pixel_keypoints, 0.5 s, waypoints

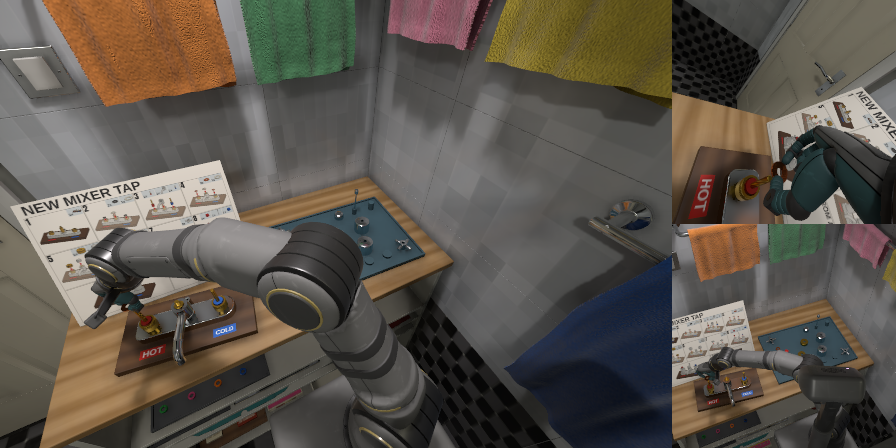R -416 165 537, 0 72 69, -94 -23 24, 10, tips 14 23 91, 15 54 92, 5 38 54. Base. Camera 624, 0 -72 -69

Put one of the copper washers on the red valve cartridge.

R262572522301626521294621517t501504499i501495499m500500500 B500500500
